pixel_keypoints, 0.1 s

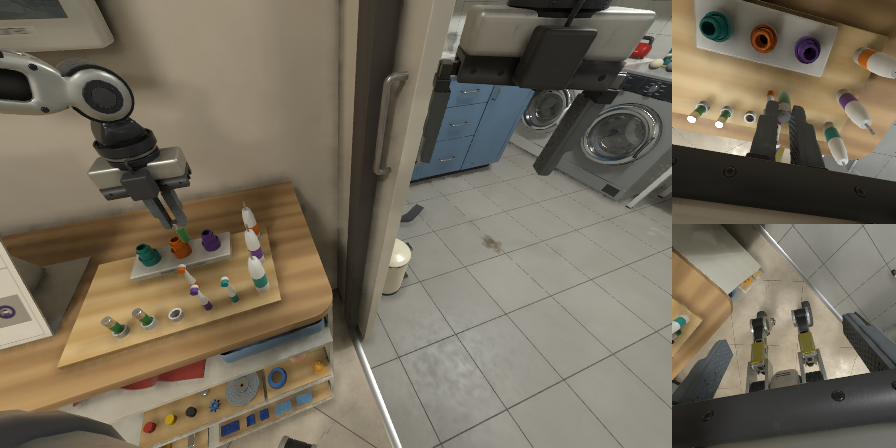R 162 -75 269, 0 71 70, 98 15 -16, 110. L -289 -8 440, 0 72 69, 94 -23 24, 13. Base. Camera 1303, 0 -71 -70

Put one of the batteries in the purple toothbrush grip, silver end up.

R714179501586387500713406500 L321393596358476577347479585 B500500500
